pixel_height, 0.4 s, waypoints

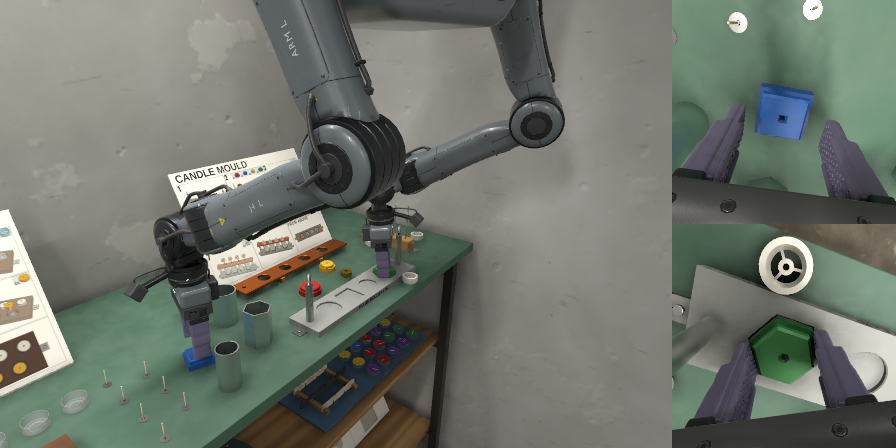R 120 492 997, 10 100 -1, -16 1 -99, 50. L -252 476 671, 0 100 0, -52 0 86, 64. Base. Camera 521, 0 35 94, 100 0 0

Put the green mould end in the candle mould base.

R383266029499500499515 L195339046499498500500 B500500500
